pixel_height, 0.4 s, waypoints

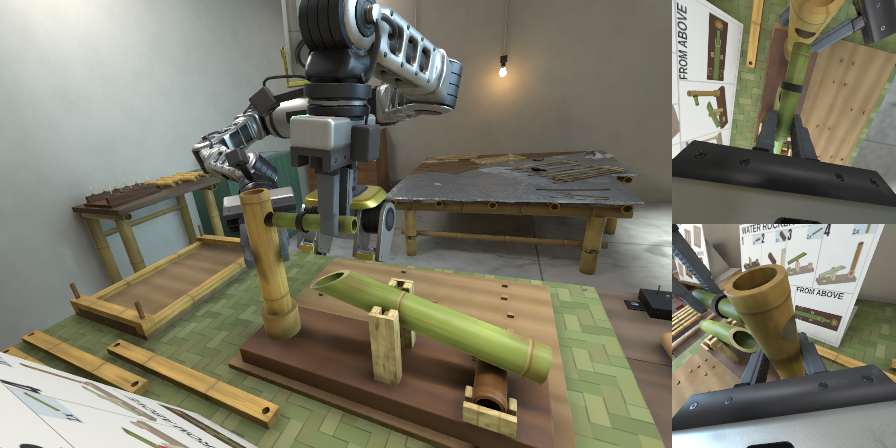R -120 185 403, 20 41 -89, -98 0 -22, 39. L -16 129 358, -14 99 3, 46 4 89, 19. Base. Camera 358, -4 35 94, 99 12 0

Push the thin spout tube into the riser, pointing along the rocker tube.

R266254173499500500490 L328220228500500500481 B500500500
